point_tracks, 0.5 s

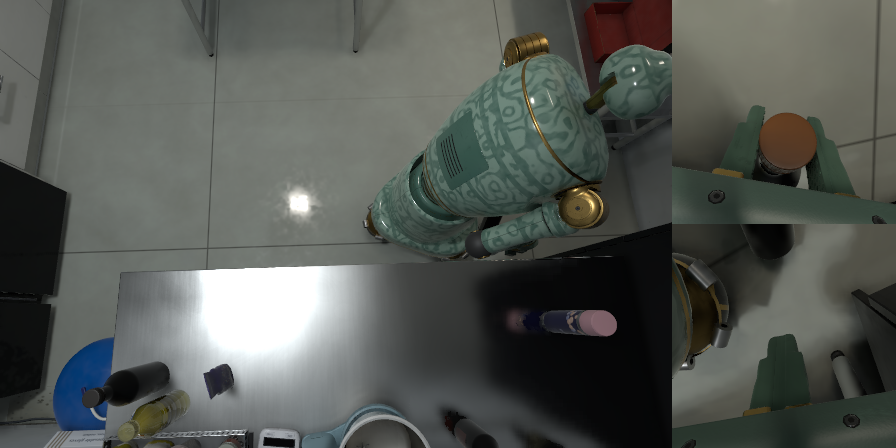R 700 104 1607, 0 24 97, 98 20 -5, 0. L 759 -152 1718, 14 18 97, 93 31 -19, 32. Base. Camera 1849, 0 -23 -97
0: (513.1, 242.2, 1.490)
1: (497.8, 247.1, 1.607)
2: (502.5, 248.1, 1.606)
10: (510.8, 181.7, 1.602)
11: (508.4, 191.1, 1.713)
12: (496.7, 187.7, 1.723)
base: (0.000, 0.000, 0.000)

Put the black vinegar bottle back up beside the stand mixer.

0: (513.0, 242.2, 1.491)
1: (497.5, 247.1, 1.608)
2: (502.6, 248.1, 1.607)
10: (515.4, 180.8, 1.575)
11: (513.0, 185.7, 1.689)
12: (503.6, 182.2, 1.697)
